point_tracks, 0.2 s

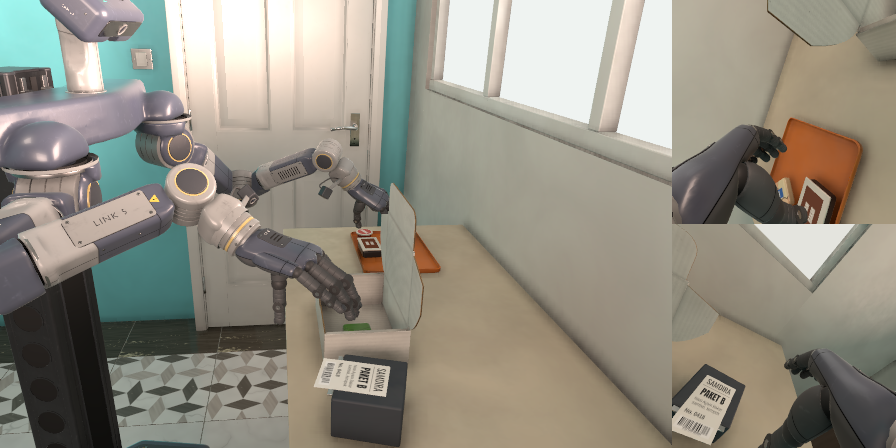R -29 122 710, 31 92 25, 91 -21 -36, 96, tips 15 -12 123, 21 106 124, 4 106 125, -13 107 122, -28 104 102. L 104 7 1358, 12 75 65, -93 -15 34, 74, tips 15 -2 125, 22 -91 125, 4 -91 125, -12 -92 122, -28 -92 108. Base. Camera 599, 2 -93 -36
0: (286.0, 231.6, 0.680)
1: (278.8, 315.4, 0.731)
2: (352.5, 303.2, 0.689)
3: (0.015, -0.012, 0.123)
4: (0.021, 0.106, 0.124)
5: (0.004, 0.106, 0.125)
6: (-0.013, 0.107, 0.122)
7: (-0.028, 0.104, 0.102)
10: (370.1, 190.5, 1.280)
11: (357.1, 223.2, 1.374)
12: (390.3, 228.3, 1.342)
13: (0.015, -0.002, 0.125)
14: (0.022, -0.091, 0.125)
15: (0.004, -0.091, 0.125)
16: (-0.012, -0.092, 0.122)
17: (-0.028, -0.092, 0.108)
base: (0.000, 0.000, 0.000)

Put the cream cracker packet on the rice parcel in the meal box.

0: (285.9, 231.5, 0.680)
1: (278.6, 315.3, 0.731)
2: (352.3, 303.1, 0.689)
10: (380.6, 186.5, 1.329)
11: (369.0, 217.8, 1.426)
12: (400.7, 223.3, 1.389)
13: (0.015, -0.003, 0.125)
14: (0.021, -0.091, 0.125)
17: (-0.028, -0.094, 0.108)
